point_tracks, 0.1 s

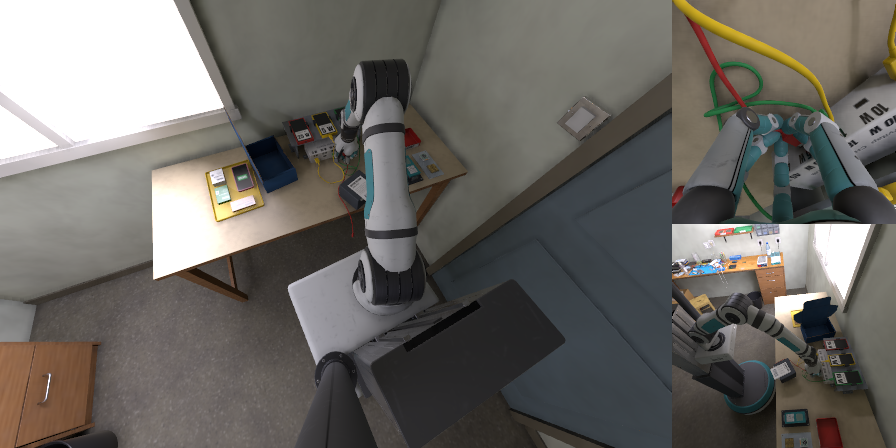R 41 -316 1053, -5 24 97, -17 -96 23, 18, tips 0 -15 145, 8 -3 143, 14 10 146, -14 13 147, -12 -4 144. Base. Camera 1666, 0 -46 -89
0: (346.1, 140.5, 0.937)
1: (344.4, 159.4, 1.049)
2: (342.9, 152.1, 1.058)
3: (0.000, -0.015, 0.145)
4: (0.008, -0.003, 0.143)
5: (0.014, 0.010, 0.146)
6: (-0.014, 0.013, 0.147)
7: (-0.012, -0.004, 0.144)
base: (0.000, 0.000, 0.000)

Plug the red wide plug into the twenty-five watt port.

0: (345.8, 140.0, 0.937)
1: (343.8, 157.0, 1.052)
2: (343.0, 152.8, 1.057)
3: (0.000, -0.008, 0.142)
4: (0.003, 0.000, 0.139)
5: (0.001, 0.002, 0.139)
6: (-0.002, 0.003, 0.139)
7: (-0.003, -0.001, 0.140)
